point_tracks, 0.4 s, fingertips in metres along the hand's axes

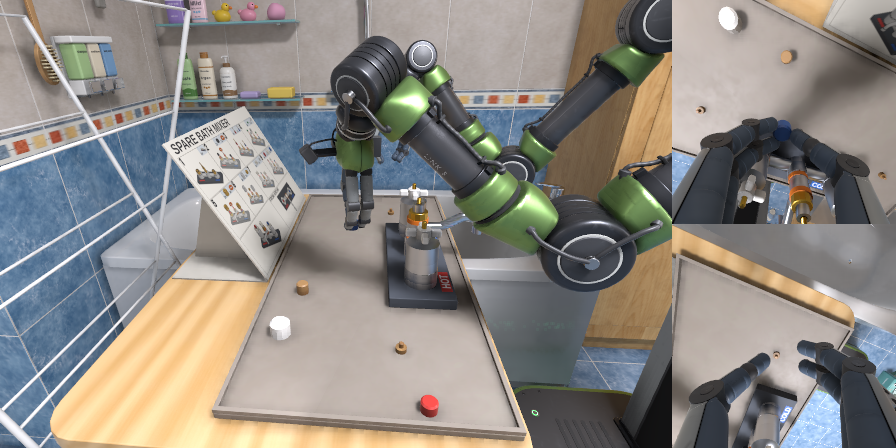R 136 -173 969, 3 90 43, 93 -18 32, 29, tips 0 -24 146, 12 23 147, -12 23 146. L 29 -12 632, 1 90 43, -20 -42 88, 11, tips 0 15 145, 12 -15 146, -12 -11 147. Base. Camera 406, -3 -90 -43
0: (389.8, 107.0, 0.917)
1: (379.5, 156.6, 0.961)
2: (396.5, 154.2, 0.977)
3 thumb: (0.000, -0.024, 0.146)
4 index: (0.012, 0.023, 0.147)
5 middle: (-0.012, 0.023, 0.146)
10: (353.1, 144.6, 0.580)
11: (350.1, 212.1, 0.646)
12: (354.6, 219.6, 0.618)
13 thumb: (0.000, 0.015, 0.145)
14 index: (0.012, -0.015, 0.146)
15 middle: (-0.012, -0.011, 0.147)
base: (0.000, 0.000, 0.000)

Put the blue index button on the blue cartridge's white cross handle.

10: (404.5, 106.1, 0.656)
11: (396.1, 170.1, 0.720)
12: (399.8, 173.6, 0.702)
13 thumb: (0.000, 0.006, 0.142)
14 index: (0.012, -0.008, 0.144)
15 middle: (-0.012, -0.005, 0.144)
